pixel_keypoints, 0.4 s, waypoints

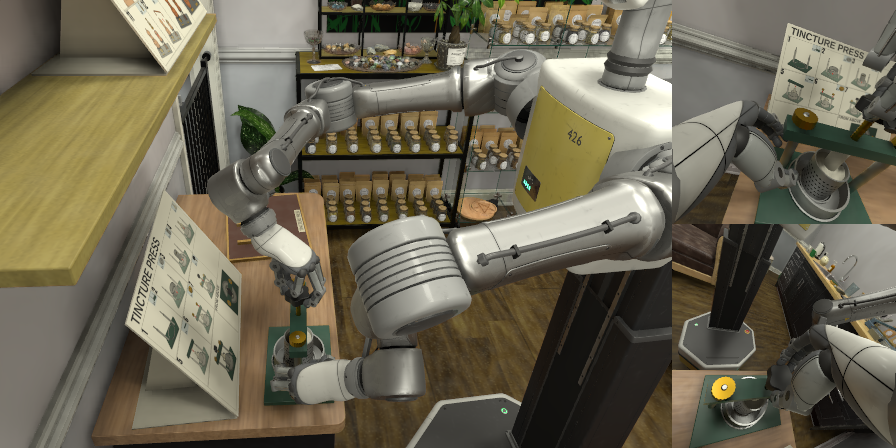R -72 130 951, -2 83 56, 88 27 -38, 37, tips 14 24 134, 26 77 135, 7 77 135, -11 47 60. L -69 270 951, -32 13 94, 92 -20 34, 44, tips 14 -21 134, 26 -81 135, 7 -81 135, -11 -44 72. Base. Camera 1600, 2 -83 -56

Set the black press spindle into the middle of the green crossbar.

R458525500457591507463613495t500521494i498489498m500491498r500499500 L481726500475706498449718503t501494500i500507500m500509500r500500499
